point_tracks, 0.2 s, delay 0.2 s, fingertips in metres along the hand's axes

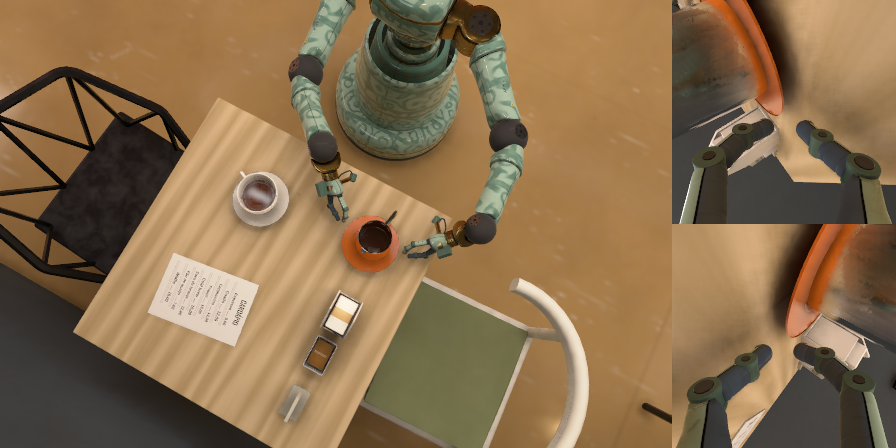R 11 -14 1160, 23 91 34, 57 15 -81, 12, tips 0 -13 96, 0 11 96. L 169 68 1145, -83 33 44, 55 44 71, 13, tips 0 13 97, 0 -11 97. Camera 1169, 0 -18 -98
0: (327.5, 168.4, 1.120)
1: (335.7, 216.0, 1.174)
2: (343.7, 217.9, 1.147)
3 thumb: (0.000, -0.013, 0.096)
4 index: (0.000, 0.011, 0.096)
10: (456.6, 235.8, 1.092)
11: (410.9, 255.2, 1.157)
12: (404.6, 249.5, 1.134)
13 thumb: (0.000, 0.013, 0.097)
14 index: (0.000, -0.011, 0.097)

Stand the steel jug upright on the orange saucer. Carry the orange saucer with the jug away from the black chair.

0: (326.6, 166.4, 1.116)
1: (334.9, 214.2, 1.169)
2: (342.9, 216.1, 1.143)
3 thumb: (0.000, -0.012, 0.096)
4 index: (0.000, 0.012, 0.096)
10: (459.0, 235.5, 1.087)
11: (413.0, 254.9, 1.152)
12: (406.7, 249.3, 1.129)
13 thumb: (0.000, 0.012, 0.097)
14 index: (0.000, -0.012, 0.097)
